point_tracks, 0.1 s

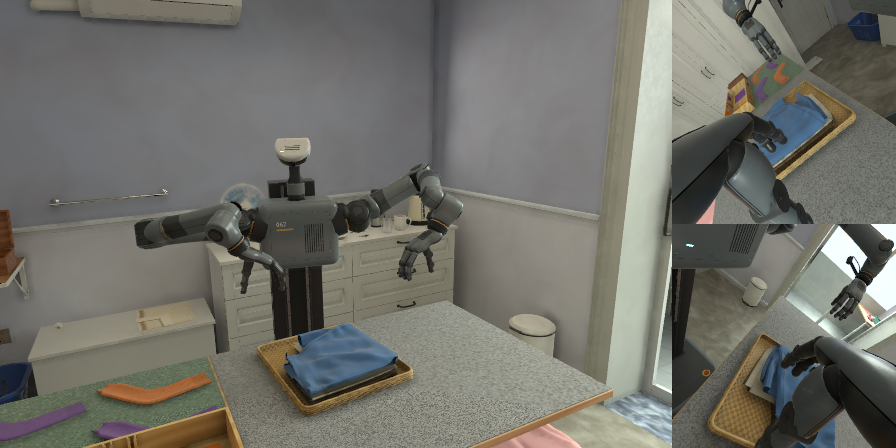R -220 184 1340, 2 97 23, 93 -11 36, 89, tips 16 -6 124, 28 99 125, 6 100 125, -17 99 121. L 256 148 1425, 3 97 22, 90 -12 41, 89, tips 17 6 123, 28 -99 125, 6 -99 124, -17 -99 121. Base. Camera 1541, -3 -97 -22
0: (258.1, 246.1, 1.312)
1: (242.2, 288.1, 1.320)
2: (278.6, 282.3, 1.359)
3: (0.016, -0.006, 0.124)
4: (0.028, 0.099, 0.125)
5: (0.006, 0.100, 0.125)
6: (-0.017, 0.099, 0.121)
10: (416.7, 233.1, 1.399)
11: (430.5, 267.4, 1.448)
12: (401.8, 273.0, 1.403)
13: (0.017, 0.006, 0.123)
14: (0.028, -0.099, 0.125)
15: (0.006, -0.099, 0.124)
16: (-0.017, -0.099, 0.121)
base: (0.000, 0.000, 0.000)

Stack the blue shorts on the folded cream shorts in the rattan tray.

done
